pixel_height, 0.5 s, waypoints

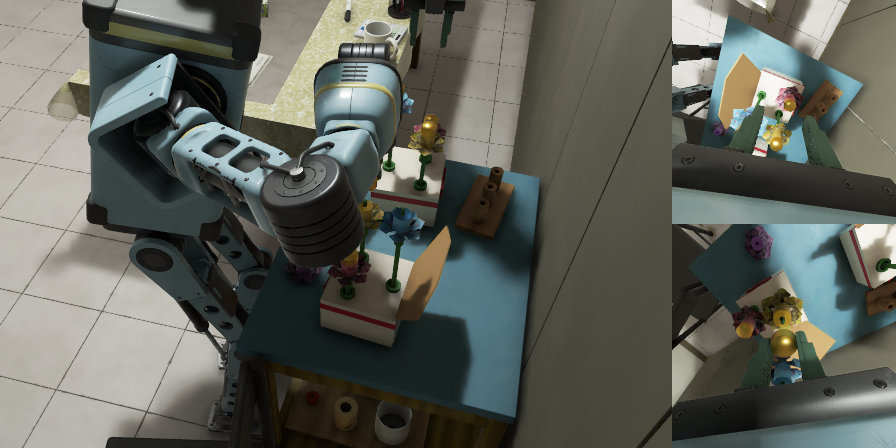R 63 752 778, 8 100 -6, 58 0 82, 29. L 186 696 1106, 0 100 0, 100 0 -8, 47. Base. Camera 1055, 1 74 67, 100 -1 0

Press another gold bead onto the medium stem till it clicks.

R365188275498499498490 L427038359 B500500500
